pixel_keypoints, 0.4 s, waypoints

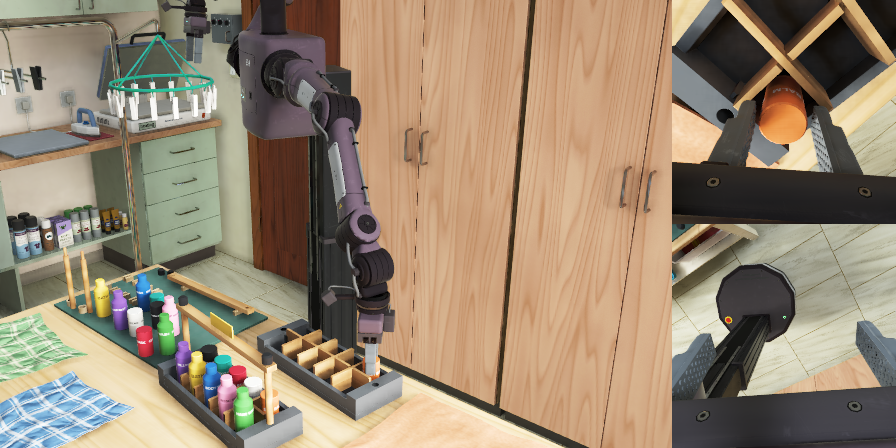R -435 -507 2155, -9 97 25, -39 -26 89, 110. L 72 279 1433, 1 94 34, 14 -34 93, 43. Base. Camera 827, 0 -94 -34

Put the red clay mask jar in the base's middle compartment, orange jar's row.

R359191500362253500354250500 L530597494532667492529689491 B500500500
